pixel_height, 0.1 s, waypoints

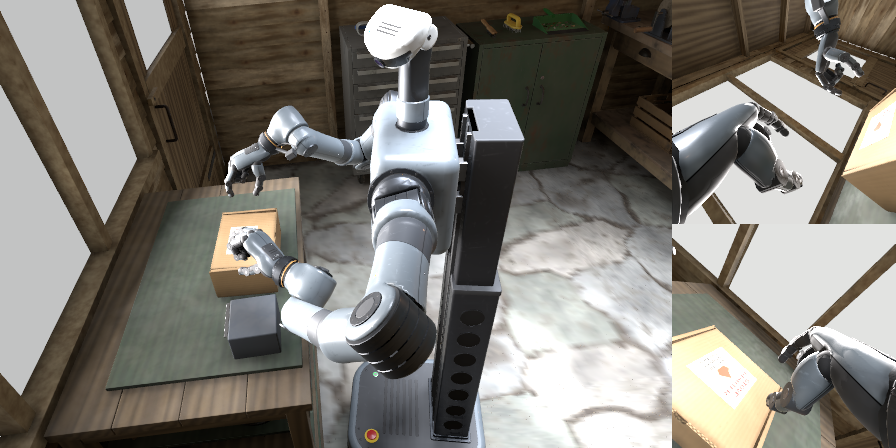R -295 678 1021, -24 97 -6, -94 -25 -23, 32, tips 17 13 124, 26 79 125, 6 44 75, -13 41 66. L -264 670 756, -81 50 31, 30 80 -52, 39, tips 17 -8 124, 27 -84 125, 6 -44 75, -13 -41 67. Base. Camera 893, -4 62 78, 100 7 0

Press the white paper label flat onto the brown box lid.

done
